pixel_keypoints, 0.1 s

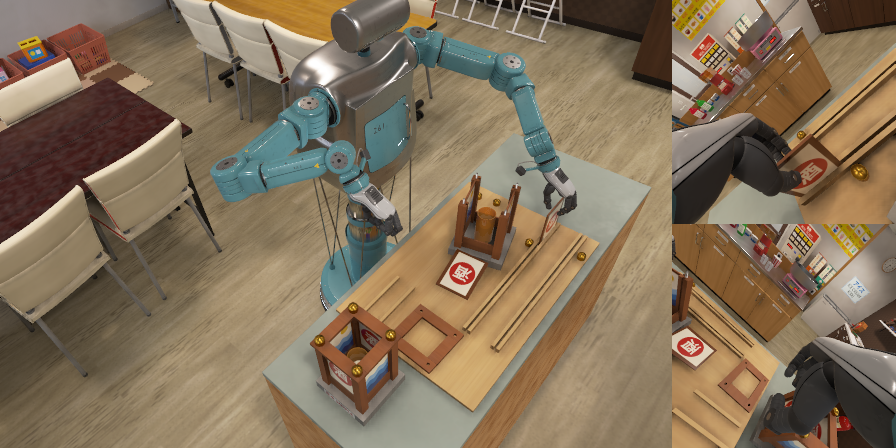R 115 16 1273, 9 68 73, 72 45 -52, 18, tips 17 24 107, 17 70 108, 6 44 75. L 672 -48 1558, 9 68 73, -73 -46 51, 22, tips 15 -28 124, 21 -65 125, 4 -65 126. Base. Camera 2101, -10 -68 -73

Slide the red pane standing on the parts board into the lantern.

R543456500538502502551514498t500500500i500501500m500500500 L726433501711473499721480502t500498500i500501500m500502500
